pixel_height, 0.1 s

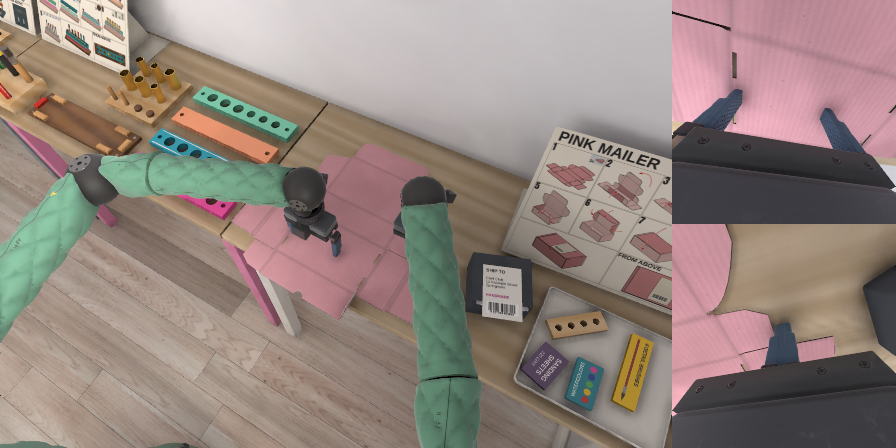R 131 943 481, 6 100 -5, 84 -8 -54, 0. L -111 944 525, 0 100 0, 84 0 -54, 109. Base. Camera 959, -6 86 51, 100 7 0

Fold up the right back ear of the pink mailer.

R418251011500500499500 L315242000500500500501 B500500500
